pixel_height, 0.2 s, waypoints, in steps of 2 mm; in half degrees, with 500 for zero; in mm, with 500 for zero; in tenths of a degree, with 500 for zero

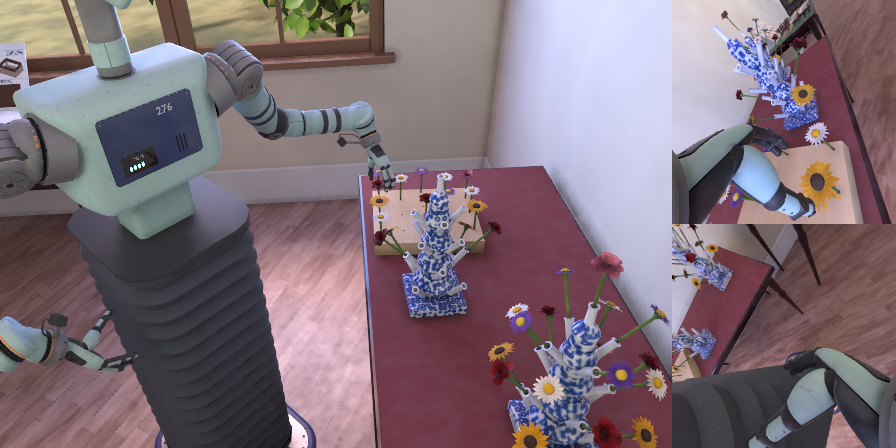R -468 780 706, 41 22 88, 38 84 -39, 81, tips 13 -10 103, 18 89 104, 3 90 105. L 79 881 1362, 0 100 0, -61 0 79, 65, tips 12 0 105, 20 -78 105, 6 -78 105. Base. Camera 1781, -4 60 80, 100 6 0

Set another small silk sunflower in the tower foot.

R120334500t500500500 L379183447t500499500i500500500m500501500 B500500500
